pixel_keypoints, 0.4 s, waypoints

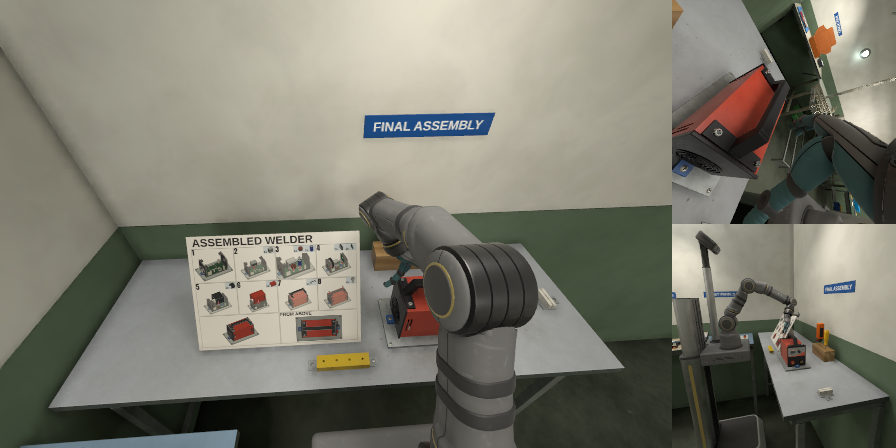R 182 155 645, -6 94 34, 98 11 -14, 81, tips 13 -24 95, 18 102 97, 3 102 98. Base. Camera 715, 0 -77 -64

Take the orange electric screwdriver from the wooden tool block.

R582495497556568491598565519t500509505i500481508m500482508 B500500500
